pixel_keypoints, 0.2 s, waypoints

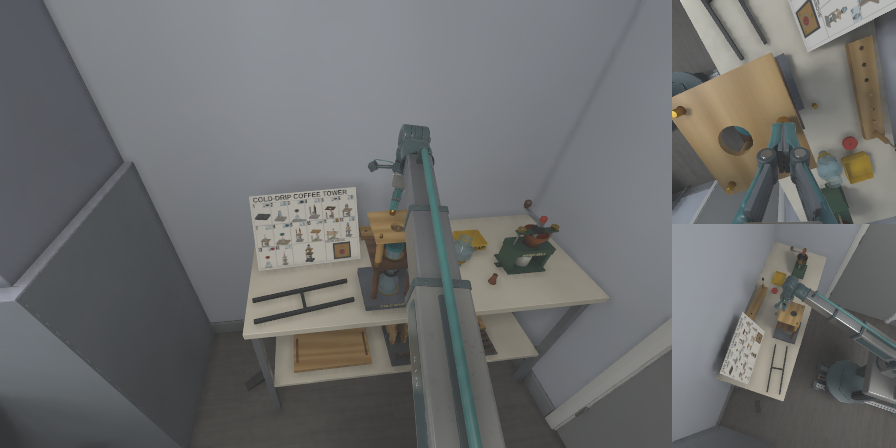R 186 -60 957, -10 75 65, 24 -62 75, 0. Camera 920, 0 -77 -64

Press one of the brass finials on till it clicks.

R566422499
